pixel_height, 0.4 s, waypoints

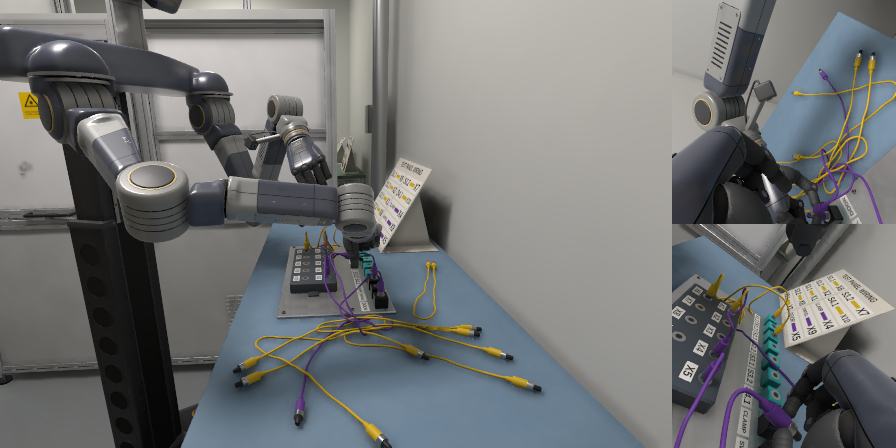R 40 296 770, 5 95 31, 14 -32 94, 2, tips 17 35 106, 18 58 108, 7 45 63, -10 43 56, -22 41 51. L -47 164 797, 38 93 3, -8 0 100, 13, tips 15 -27 124, 16 -67 125, 6 -43 74, -10 -40 66, -21 -39 60. Base. Camera 405, 0 26 96, 100 1 0

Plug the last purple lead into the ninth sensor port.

R356249134551534518498t501506497i501494497m500500501r500500500l500501500 L325203235498529456499i500500500m500500499r500500500l500500500 B500500500
